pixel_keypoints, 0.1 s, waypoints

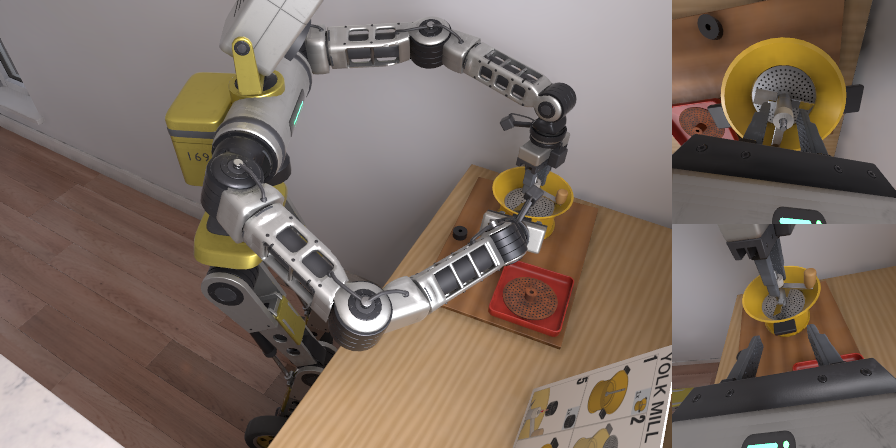R 367 -4 1123, 41 -18 89, 89 28 -36, 62. L 433 -86 1222, 6 71 71, 75 -50 44, 38. Base. Camera 955, -6 -70 -71

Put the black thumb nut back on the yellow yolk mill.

R672512499660487499701504500 L710350475706411477691429476 B500500500
